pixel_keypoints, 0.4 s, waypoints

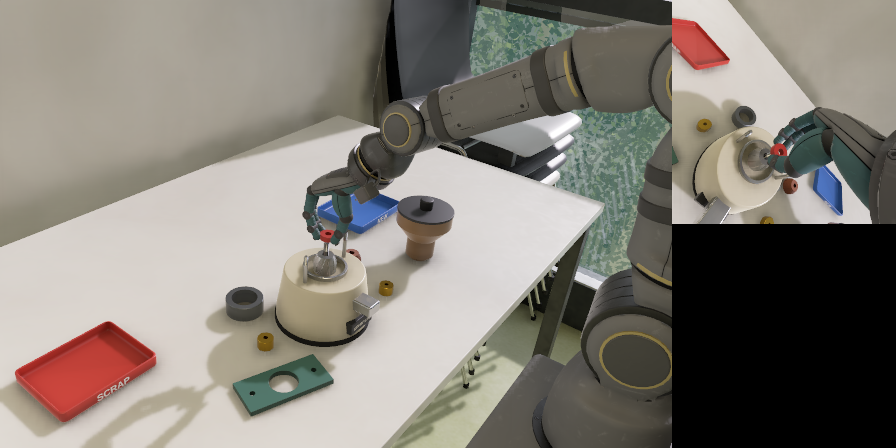R -12 14 867, -6 86 51, -80 -34 49, 15, tips 13 26 104, 20 52 105, 5 55 105. Base. Camera 1334, 6 -86 -50

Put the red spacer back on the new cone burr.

R494406505496525509484518501t499511497i499494498m500494498 B500500500
